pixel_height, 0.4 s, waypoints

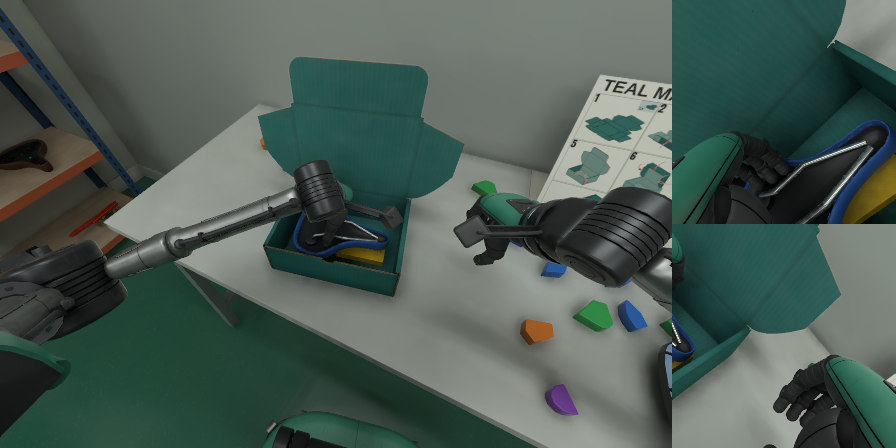R 213 371 260, 1 100 9, 6 -9 99, 30, tips 15 24 124, 21 69 125, 4 69 125, -12 70 122, -28 72 109. L -18 446 367, -17 99 4, -28 -1 -96, 63, tips 15 -8 124, 21 -86 125, 4 -86 125, -13 -86 121, -28 -91 108. Base. Head 13 43. Camera 509, -2 77 64, 100 3 0

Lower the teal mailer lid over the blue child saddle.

R476244138501501500499t500499500i500500500m500500500r500500500l500500500 L330208129500500499509t500505500i500496500m500495500r500495500l500499500 B500499500 E499500
